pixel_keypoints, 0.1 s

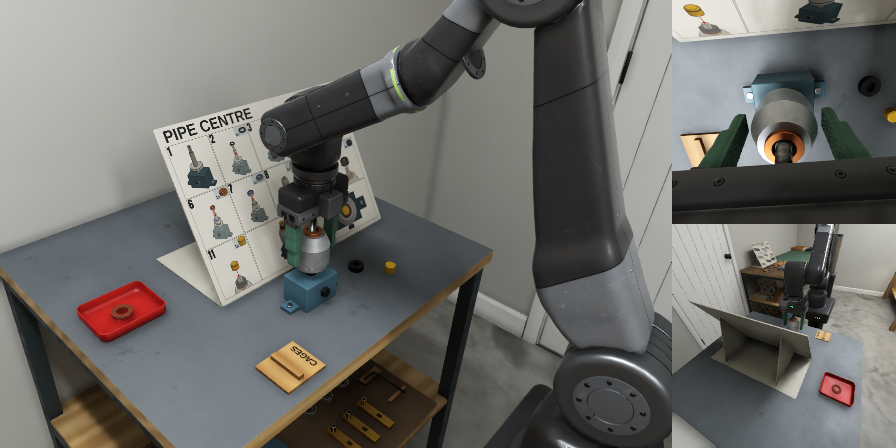R -39 39 903, -5 86 51, 66 -35 66, 72. Base. Camera 598, 5 -86 -51

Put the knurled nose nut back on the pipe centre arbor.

R478419489455536490495505491 B500500500
